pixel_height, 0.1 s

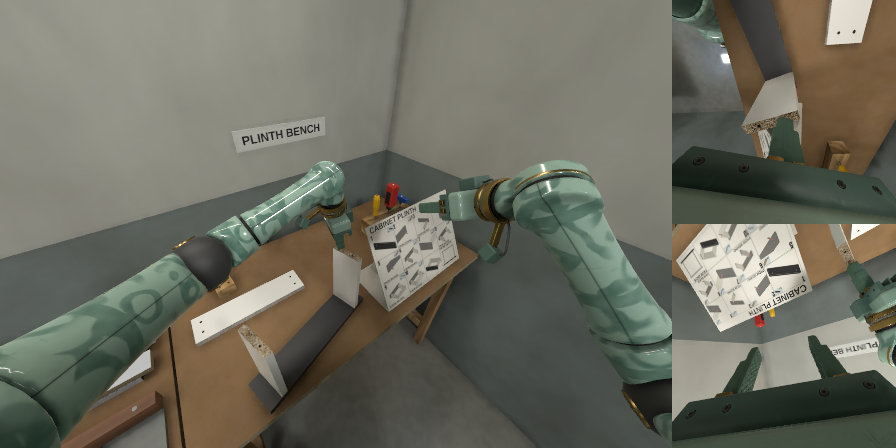R 225 264 409, -22 57 79, -96 -1 -27, 66. L 12 431 466, 15 99 6, -33 -1 94, 0. Base. Head 9 38. Camera 695, 0 61 79, 100 0 0

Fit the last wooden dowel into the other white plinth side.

R438204430500500500500 L339247248499500501501 B500500500 E501500
